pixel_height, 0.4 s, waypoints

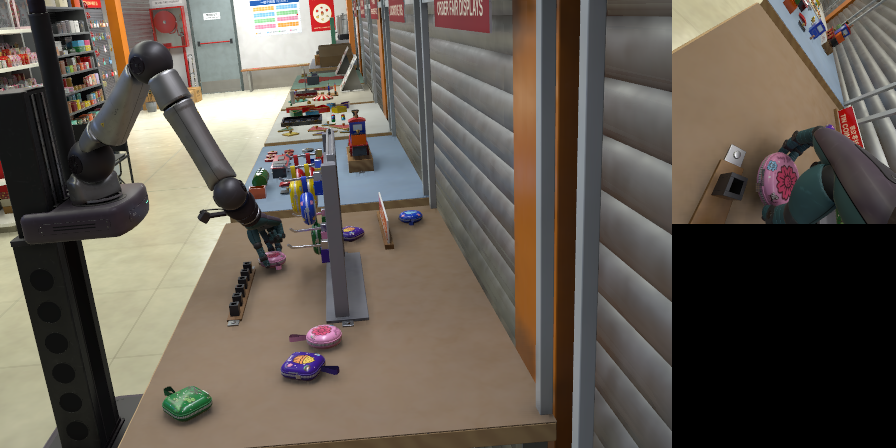R -220 584 1620, 26 96 -5, 21 0 98, 62, tips 15 9 125, 24 85 126, 6 85 125, -9 40 60, -21 39 55. Base. Camera 617, -3 30 95, 100 9 0

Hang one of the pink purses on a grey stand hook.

R261240049499450501485t501514499i499493500m500492499r500501497l500501497 B501500500
